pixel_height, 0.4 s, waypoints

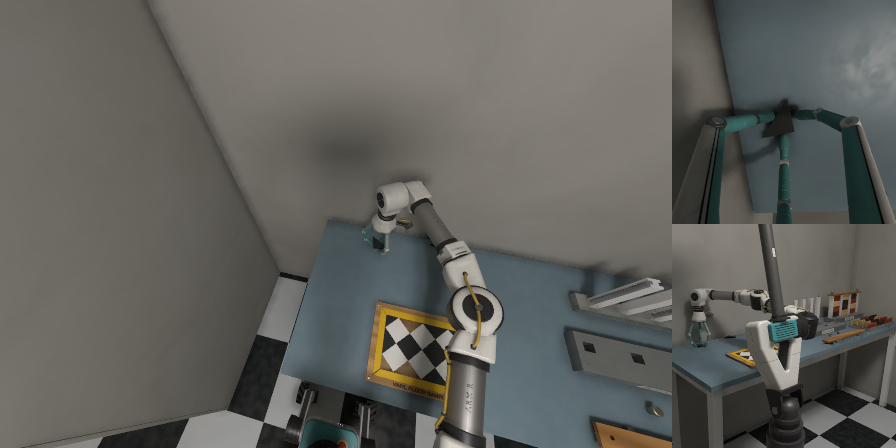R 162 848 466, 0 100 0, -72 0 -69, 37, tips 0 -23 200, 23 13 200, -22 13 200. Base. Camera 860, 0 83 55, 100 0 0

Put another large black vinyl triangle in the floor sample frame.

R377243012500500500479t500503500i492495499m502498500 B500500500
